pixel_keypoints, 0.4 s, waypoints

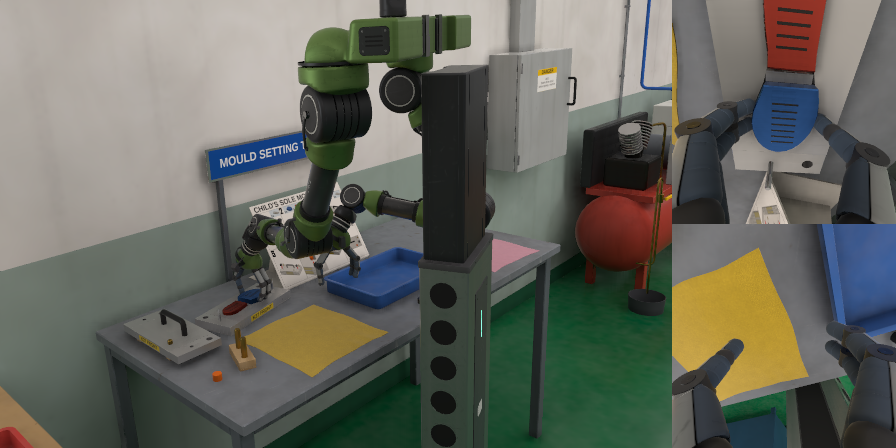R 5 154 1881, 5 95 30, 86 -19 46, 91, tips 0 -55 145, 12 53 146, -12 54 146. L -262 217 1994, 5 95 30, -85 -11 52, 62, tips 0 40 145, 12 -39 146, -12 -40 147. Base. Camera 833, -5 -95 -30

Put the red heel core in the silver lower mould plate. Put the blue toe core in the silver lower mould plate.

R499519500483584499518569501t500500500i500501500m500500500 L412549500405599502428607498t500507500i500492500m500492500 B500500500
